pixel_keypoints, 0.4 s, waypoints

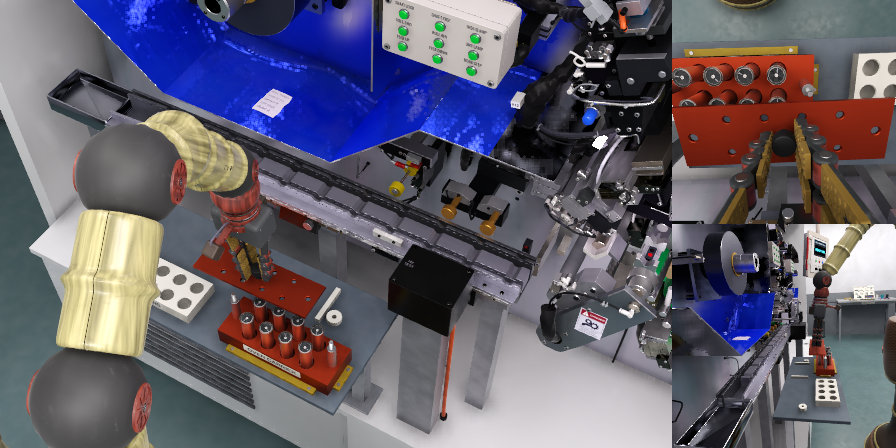R -135 76 1578, 8 56 82, -87 -36 33, 22. Base. Camera 1428, -2 -63 -78

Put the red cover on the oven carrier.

R432560477448620480437612476 B500500500
